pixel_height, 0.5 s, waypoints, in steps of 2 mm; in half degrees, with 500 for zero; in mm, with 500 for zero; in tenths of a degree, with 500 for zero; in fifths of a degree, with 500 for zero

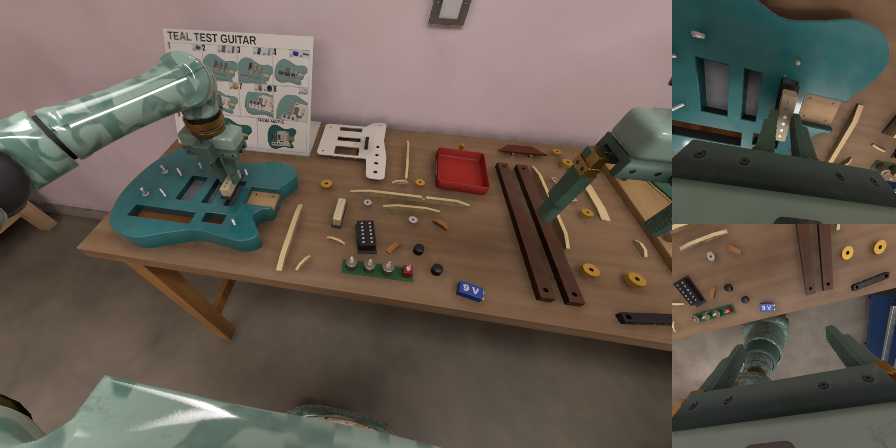R 317 241 199, 0 100 0, 98 0 -17, 110. L -244 405 452, 0 100 0, 99 0 -16, 18. Base. Head 10 52. Camera 1361, 0 79 62, 100 0 0

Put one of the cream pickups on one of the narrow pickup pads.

R603216560 L230180472500500500482 E500500
